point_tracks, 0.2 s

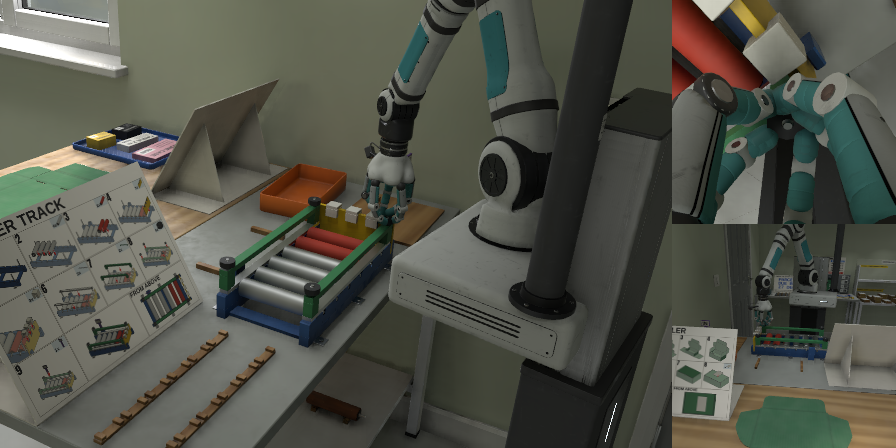R 110 -16 1569, -7 91 41, 88 26 -41, 21, tips 0 -16 144, 8 -14 142, 17 -3 139, 5 21 143, -18 5 143. Base. Camera 756, 7 -90 -42
0: (390.6, 164.5, 1.520)
1: (376.5, 213.6, 1.577)
2: (393.3, 218.2, 1.561)
3: (0.000, -0.016, 0.144)
4: (0.008, -0.014, 0.142)
5: (0.017, -0.003, 0.139)
6: (0.005, 0.021, 0.143)
7: (-0.018, 0.005, 0.143)
base: (0.000, 0.000, 0.000)

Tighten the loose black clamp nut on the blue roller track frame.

0: (391.9, 163.3, 1.517)
1: (378.5, 212.2, 1.576)
2: (394.3, 217.2, 1.557)
3: (0.001, 0.010, 0.125)
4: (-0.012, 0.014, 0.118)
5: (-0.021, -0.004, 0.119)
6: (0.003, -0.023, 0.114)
7: (0.023, -0.014, 0.113)
